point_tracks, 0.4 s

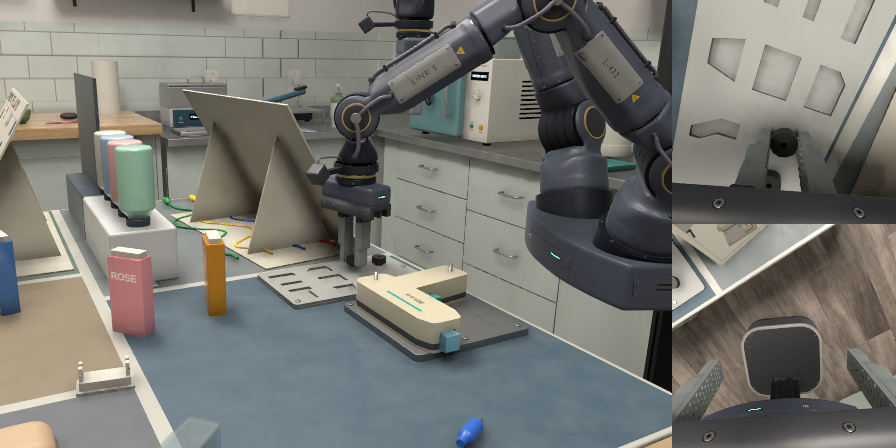R 139 -222 1204, -1 97 26, -5 -26 96, 110. L 28 51 1030, -2 97 26, -68 -21 70, 23. Base. Camera 1195, 2 -97 -26
0: (412.3, 37.7, 1.173)
1: (415.4, 107.4, 1.142)
2: (403.9, 101.7, 1.267)
10: (354.7, 181.3, 0.998)
11: (343.4, 251.7, 1.045)
12: (362.0, 258.1, 1.015)
base: (0.000, 0.000, 0.000)

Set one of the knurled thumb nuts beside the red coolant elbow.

0: (412.5, 37.6, 1.173)
1: (415.6, 107.3, 1.142)
2: (404.1, 101.5, 1.267)
10: (359.6, 142.6, 0.956)
11: (346.7, 218.8, 0.996)
12: (367.8, 222.3, 0.979)
